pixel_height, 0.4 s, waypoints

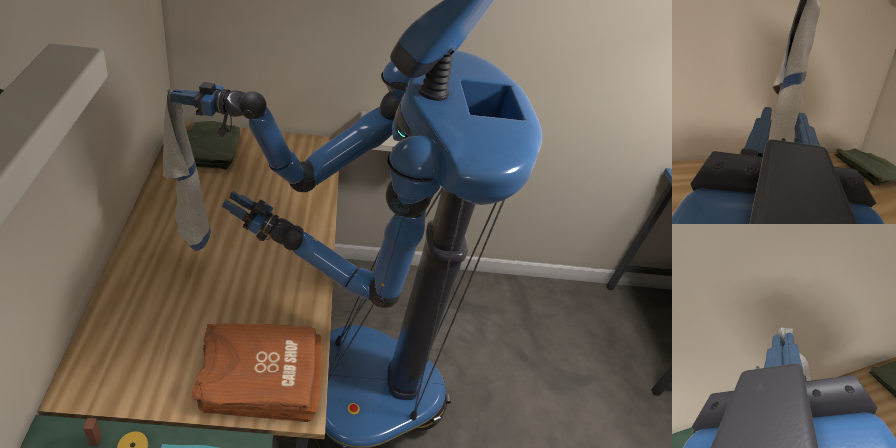R -363 831 1430, -97 10 24, 24 0 97, 5. L -211 1126 1347, -89 -31 32, 34 0 94, 36. Base. Camera 1479, 7 66 75, 100 -10 0

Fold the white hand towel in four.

R177103622500500500502 L230206326 B500500500
